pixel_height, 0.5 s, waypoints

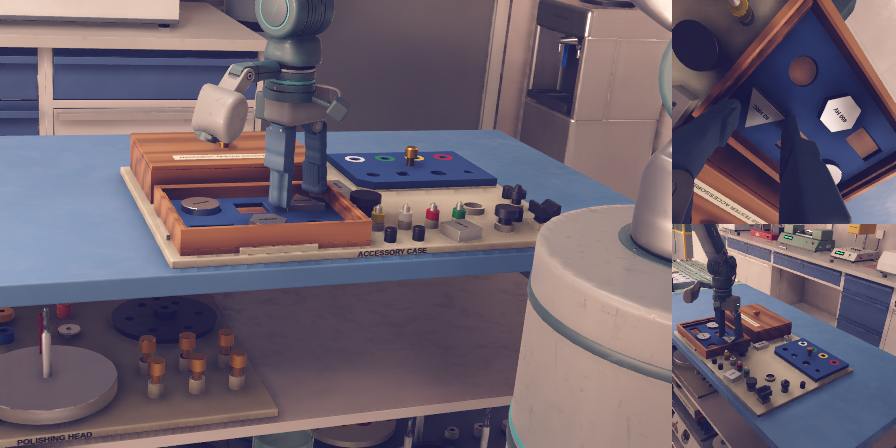R -39 410 1277, 0 100 0, -64 0 -77, 53. Base. Camera 455, 3 33 94, 100 -8 0

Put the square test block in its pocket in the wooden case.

R332176080500510500500 B500500500
